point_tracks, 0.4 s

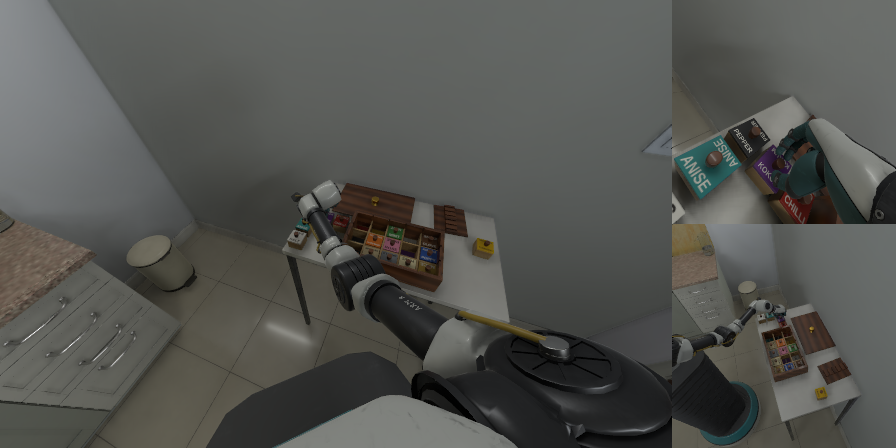R -41 -45 899, 1 64 77, -1 -77 64, 22, tips 15 28 124, 24 65 126, 6 65 125, -10 40 66, -21 39 59. Base. Camera 699, 0 -68 -74
0: (323.5, 189.2, 0.806)
1: (324.8, 215.6, 0.885)
2: (324.9, 207.9, 0.912)
3: (0.015, 0.028, 0.124)
4: (0.024, 0.065, 0.126)
5: (0.006, 0.065, 0.125)
6: (-0.010, 0.040, 0.066)
7: (-0.021, 0.039, 0.059)
base: (0.000, 0.000, 0.000)

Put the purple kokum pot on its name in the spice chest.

0: (323.6, 190.5, 0.811)
1: (324.9, 216.5, 0.891)
2: (325.0, 209.1, 0.917)
3: (0.015, 0.030, 0.124)
4: (0.024, 0.062, 0.126)
5: (0.006, 0.062, 0.125)
6: (-0.010, 0.040, 0.065)
